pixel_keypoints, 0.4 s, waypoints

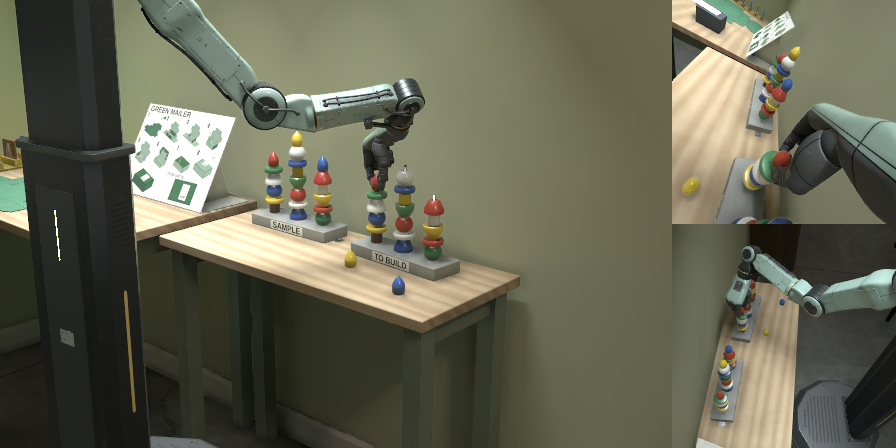R 104 -107 2277, 1 96 28, -39 -25 88, 12, tips 19 34 148, 21 76 150, 8 54 75, -13 51 68. Camera 738, 0 -96 -28

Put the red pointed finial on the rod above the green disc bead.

R540366500538438503541435498t503527491i504475491m500500500r500500500
